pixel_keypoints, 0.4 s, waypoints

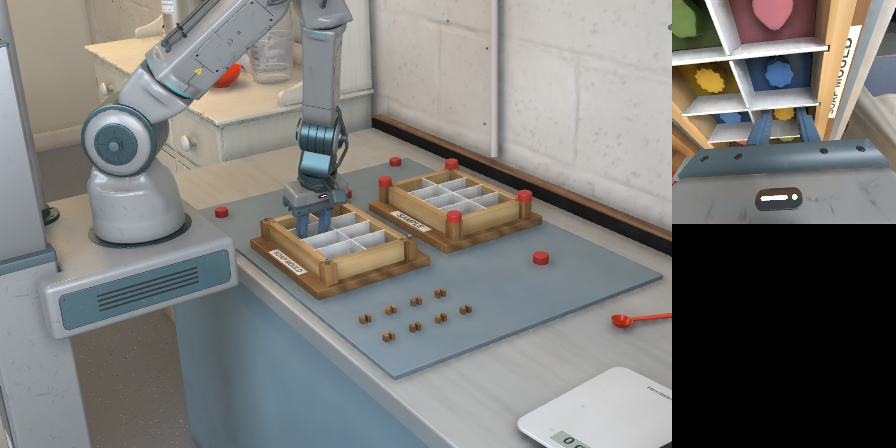R -44 23 1714, -8 81 59, -86 24 -45, 33. Base. Camera 742, -5 -92 -39

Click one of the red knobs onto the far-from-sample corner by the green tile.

R468393500478472497451480500
